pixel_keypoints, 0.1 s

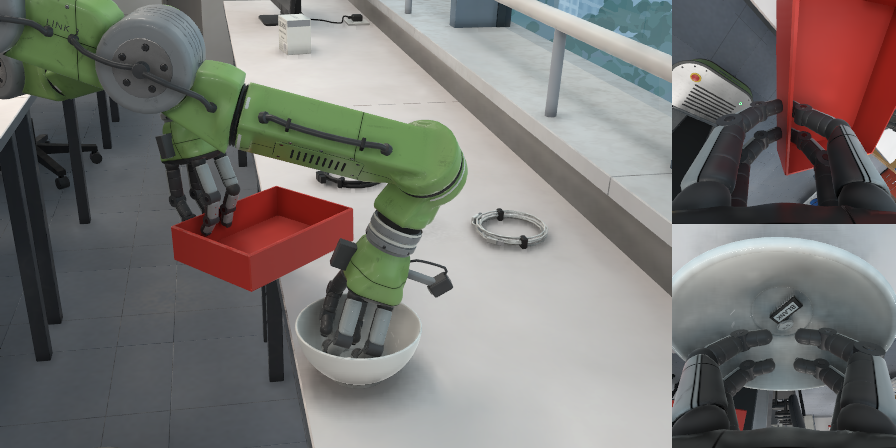R 3 149 944, -38 85 36, 8 42 -90, 21, tips 18 -19 130, 18 19 130, -18 18 130, -18 -18 130. L -172 -3 1098, 23 95 21, 73 -2 -68, 0, tips 18 6 146, 18 -8 145, -18 -8 145, -18 6 146. Camera 565, 1 -91 -42

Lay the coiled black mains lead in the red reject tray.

R542538491500649493504681489t500500500i500500500m500500500r500500500 L363373508391495510381496509t500474484i500534478m500534478r500462470
